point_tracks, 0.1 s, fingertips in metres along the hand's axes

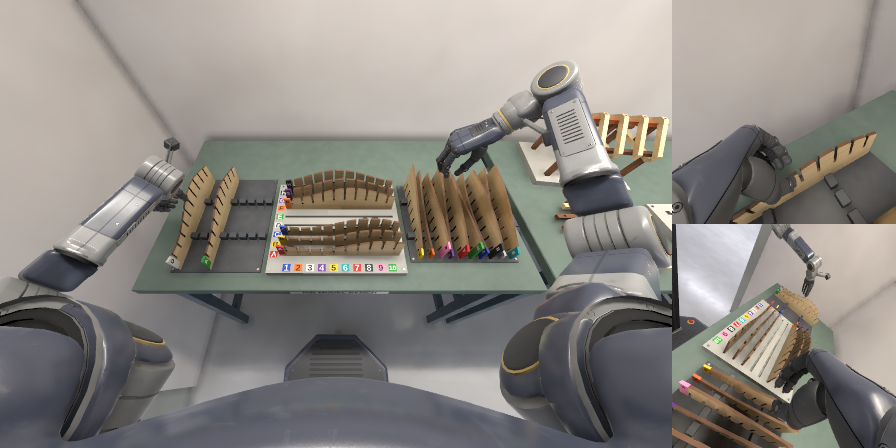R 311 -140 598, 0 54 84, -100 0 0, 16, tips 15 32 124, 24 62 125, 6 63 125, -9 40 66, -22 39 59. L -487 -81 697, 3 21 98, 100 7 -4, 15, tips 15 -32 125, 21 -62 125, 4 -62 125, -13 -63 122, -27 -65 109. Base. Head 0 57. Camera 664, 0 -54 -84
0: (475.3, 130.9, 0.497)
1: (458.2, 170.6, 0.598)
2: (444.8, 170.6, 0.598)
3 thumb: (0.015, 0.032, 0.124)
4 index: (0.024, 0.062, 0.125)
5 middle: (0.006, 0.063, 0.125)
6 ring: (-0.009, 0.040, 0.066)
7 little: (-0.022, 0.039, 0.059)
10: (145.3, 182.0, 0.580)
11: (183.8, 197.5, 0.696)
12: (172.8, 196.8, 0.697)
13 thumb: (0.015, -0.032, 0.125)
14 index: (0.021, -0.062, 0.125)
15 middle: (0.004, -0.062, 0.125)
16 ring: (-0.013, -0.063, 0.122)
17 little: (-0.027, -0.065, 0.109)
base: (0.000, 0.000, 0.000)
head: (0.001, 1.000)

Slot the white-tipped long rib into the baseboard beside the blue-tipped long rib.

0: (475.2, 130.8, 0.497)
1: (458.2, 170.5, 0.598)
2: (444.7, 170.5, 0.598)
3 thumb: (0.015, 0.031, 0.124)
5 middle: (0.006, 0.062, 0.125)
7 little: (-0.021, 0.039, 0.060)
10: (150.2, 185.5, 0.593)
11: (187.2, 200.2, 0.709)
12: (176.3, 199.5, 0.711)
13 thumb: (0.015, -0.031, 0.125)
14 index: (0.021, -0.061, 0.125)
16 ring: (-0.013, -0.062, 0.122)
